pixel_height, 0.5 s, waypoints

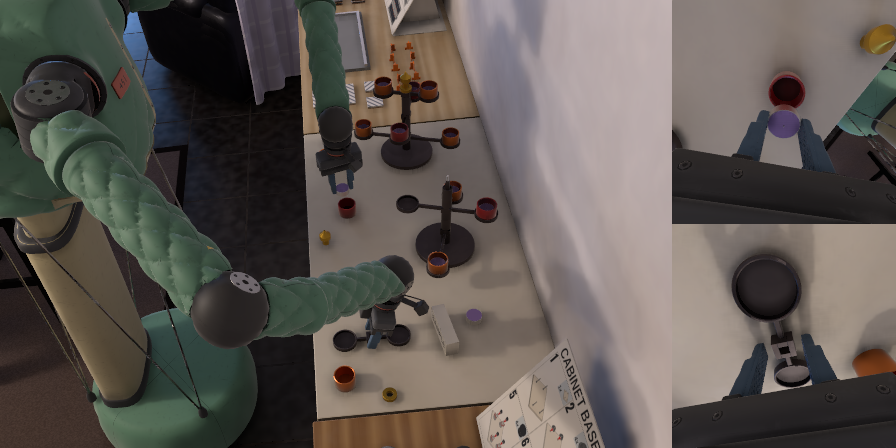R -29 1380 975, -26 97 -2, 7 0 -100, 41. L -90 1319 1413, 0 100 0, -95 0 -31, 36. Base. Camera 1397, -6 72 69, 100 8 0

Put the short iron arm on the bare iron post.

R370333020500500500460 L341185078500500500464 B500500500
